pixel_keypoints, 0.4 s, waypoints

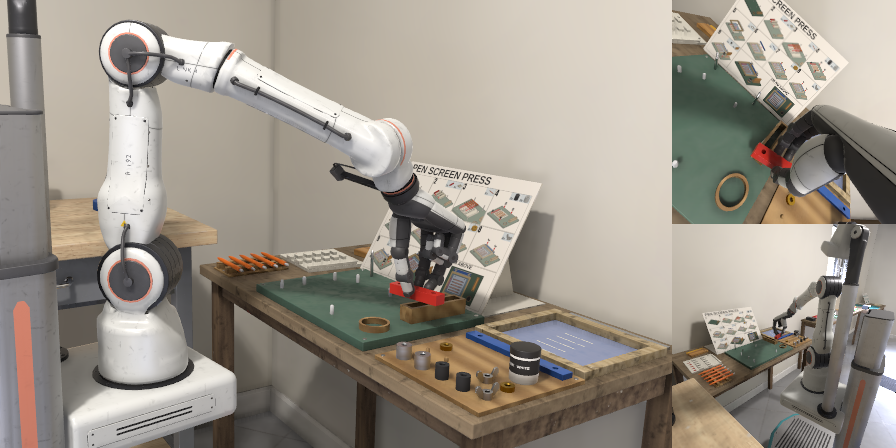R 148 109 1312, -2 98 20, 73 -12 68, 19, tips 22 46 176, 34 86 178, 8 86 177, -14 61 79, -31 59 72. Base. Camera 455, 3 -98 -20

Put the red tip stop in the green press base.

R551480560546572562550568558t501514496i499492498m500494498r500500500l501500501
